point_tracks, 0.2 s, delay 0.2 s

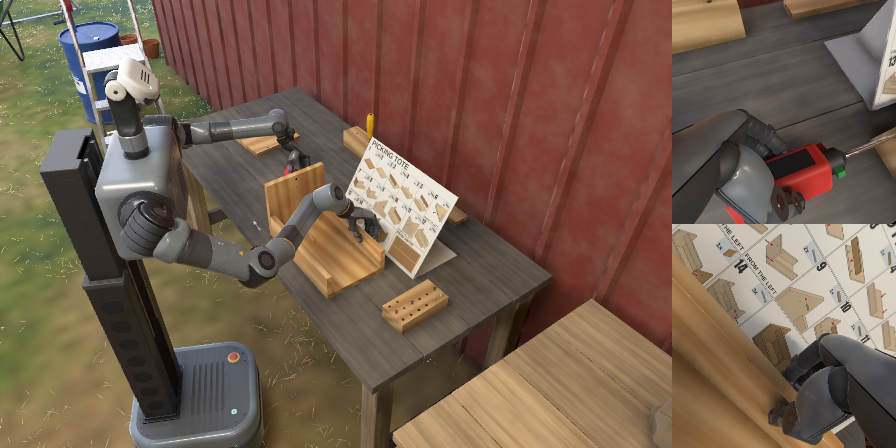R 90 41 1770, 17 87 46, 82 -38 42, 11, tips 16 33 123, 25 60 125, 6 61 124, -14 61 121. L -144 -180 2039, -10 99 6, -74 -3 -67, 35, tips 18 -22 123, 26 -74 125, 6 -73 126, -15 -73 121. Base. Camera 2048, -1 -76 -66
0: (357.2, 203.1, 1.714)
1: (358.9, 237.5, 1.763)
2: (366.5, 233.8, 1.776)
3: (0.016, 0.033, 0.123)
4: (0.025, 0.060, 0.125)
5: (0.006, 0.061, 0.124)
6: (-0.014, 0.061, 0.121)
10: (299.8, 143.3, 2.032)
11: (291.1, 174.5, 2.021)
12: (302.5, 175.9, 2.058)
13: (0.018, -0.022, 0.123)
14: (0.026, -0.074, 0.125)
15: (0.006, -0.073, 0.126)
16: (-0.015, -0.073, 0.121)
base: (0.000, 0.000, 0.000)

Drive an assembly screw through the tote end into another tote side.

0: (356.2, 202.4, 1.717)
1: (359.2, 236.0, 1.769)
2: (364.1, 233.6, 1.777)
3: (0.027, 0.081, 0.093)
4: (0.022, 0.029, 0.108)
5: (0.006, 0.046, 0.117)
6: (-0.013, 0.050, 0.116)
10: (299.9, 143.6, 2.026)
11: (293.7, 175.5, 2.023)
12: (302.3, 176.1, 2.048)
13: (0.022, -0.071, 0.100)
14: (0.023, -0.039, 0.111)
15: (0.007, -0.050, 0.115)
16: (-0.018, -0.067, 0.120)
